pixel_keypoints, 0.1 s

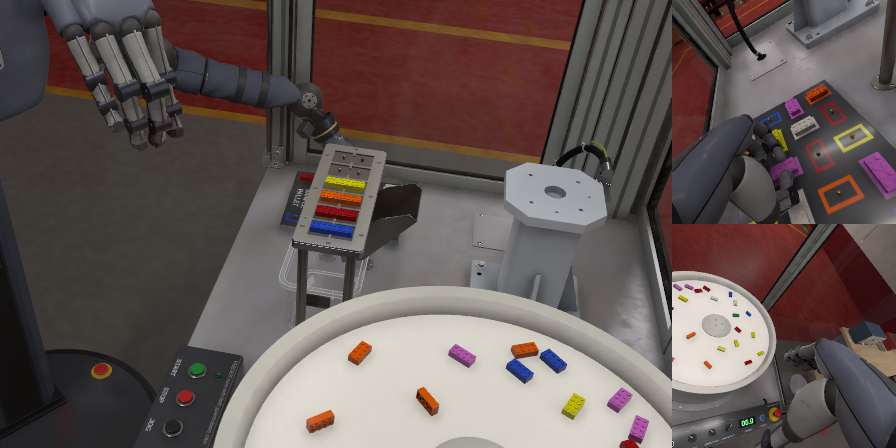R -175 -107 665, -5 78 62, 68 49 -55, 96, tips 15 -12 123, 21 106 124, 4 106 125, -13 107 122, -28 104 102. L 24 -57 1653, -8 89 45, -99 -13 8, 4, tips 18 -33 106, 19 -59 108, 7 -45 63, -10 -43 56, -22 -42 51. Base. Camera 1721, 6 -78 -62

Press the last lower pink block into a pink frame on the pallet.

R281119502263271502336353502 L515383503506461502514463503t500492496i501509496m500500500r500501500l500500500 B500500500
